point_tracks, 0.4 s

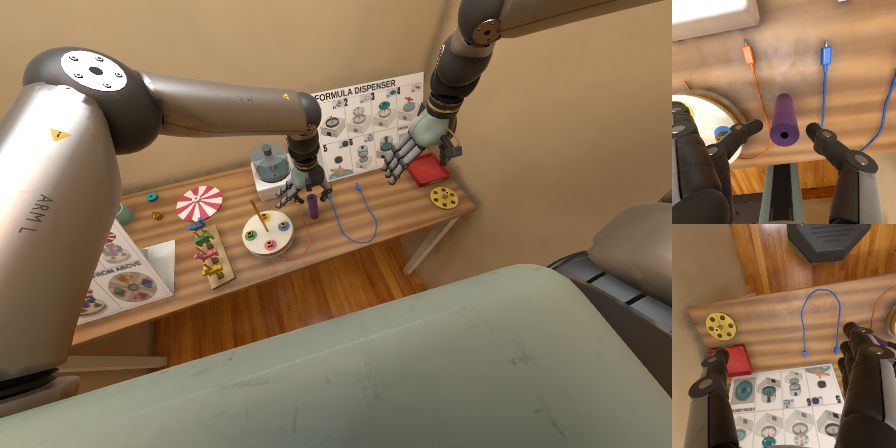R 200 -142 553, 0 52 86, -96 23 -14, 126, tips 0 -75 145, 23 74 147, 0 74 147, -23 74 147. L -77 -80 711, 0 52 86, 99 -10 6, 50, tips 0 35 145, 23 -102 130, 0 -32 147, -23 -102 130. Base. Camera 668, 0 -51 -86
0: (434.7, 121.6, 0.450)
1: (442.7, 159.9, 0.563)
2: (388.6, 171.4, 0.543)
3: (0.000, -0.075, 0.145)
4: (0.023, 0.074, 0.147)
5: (0.000, 0.074, 0.147)
6: (-0.023, 0.074, 0.147)
10: (306.5, 170.8, 0.608)
11: (321.7, 196.9, 0.713)
12: (299.7, 198.9, 0.709)
13: (0.000, 0.035, 0.145)
14: (0.023, -0.102, 0.130)
15: (0.000, -0.032, 0.147)
16: (-0.023, -0.102, 0.130)
base: (0.000, 0.000, 0.000)

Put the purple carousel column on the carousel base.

0: (434.6, 121.6, 0.451)
1: (442.5, 159.9, 0.564)
2: (388.6, 171.4, 0.543)
10: (306.8, 170.9, 0.610)
11: (319.7, 197.1, 0.714)
12: (302.2, 198.8, 0.711)
13: (0.000, 0.027, 0.145)
14: (0.023, -0.104, 0.129)
15: (0.000, -0.023, 0.147)
16: (-0.023, -0.104, 0.129)
base: (0.000, 0.000, -0.001)
